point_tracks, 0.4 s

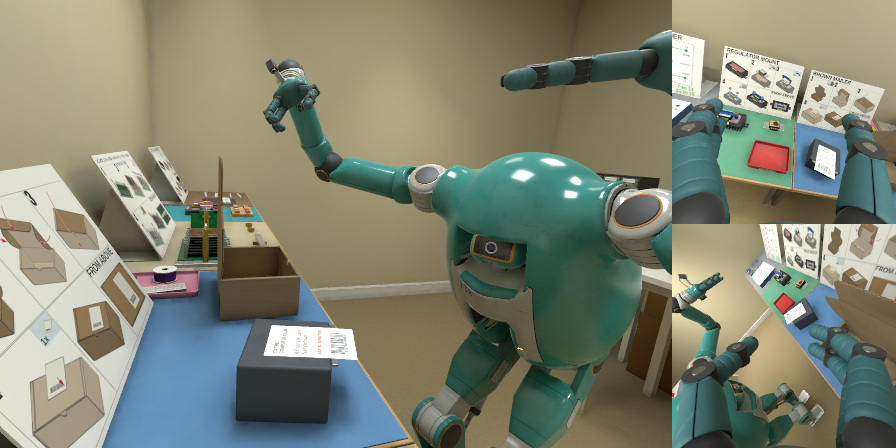R -91 -231 762, 12 65 -75, -86 44 25, 56, tips 0 -38 145, 12 35 147, -12 35 147. L 190 -99 255, -91 29 -29, -39 -37 84, 126, tips 0 75 145, 12 -74 147, -12 -74 147. Base. Camera 325, 7 -98 -20
0: (290.2, 90.7, 0.851)
1: (307.0, 103.1, 0.752)
2: (276.7, 121.8, 0.771)
3: (0.000, -0.038, 0.145)
4: (0.012, 0.035, 0.147)
5: (-0.012, 0.035, 0.147)
10: (710.7, 55.7, 0.290)
11: (520.9, 78.3, 0.317)
12: (746.2, 88.6, 0.194)
13: (0.000, 0.075, 0.145)
14: (0.012, -0.074, 0.147)
15: (-0.012, -0.074, 0.147)
base: (0.000, 0.000, 0.000)

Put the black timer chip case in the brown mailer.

0: (290.1, 90.9, 0.852)
1: (306.9, 103.2, 0.752)
2: (276.6, 121.9, 0.771)
3: (0.000, -0.038, 0.146)
4: (0.012, 0.036, 0.147)
5: (-0.012, 0.036, 0.147)
10: (709.7, 55.6, 0.291)
11: (520.3, 78.2, 0.317)
12: (744.8, 88.4, 0.194)
base: (-0.003, -0.019, 0.024)
